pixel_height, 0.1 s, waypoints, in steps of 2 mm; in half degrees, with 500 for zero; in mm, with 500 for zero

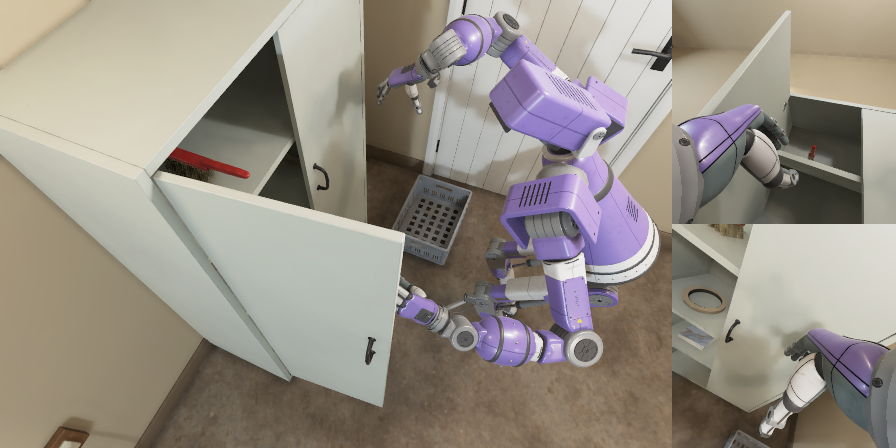R 121 838 925, 0 100 0, -90 0 43, 96, tips 15 -12 123, 21 106 124, 4 106 125, -13 107 122. L 61 933 436, -64 0 77, 51 75 42, 42, tips 15 -19 124, 21 -75 125, 4 -75 125, -12 -76 122. Camera 1992, -6 84 54, 100 7 0

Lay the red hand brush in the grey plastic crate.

R399105577 L355250548482486515500t500501500i500499500m501501500r500499500
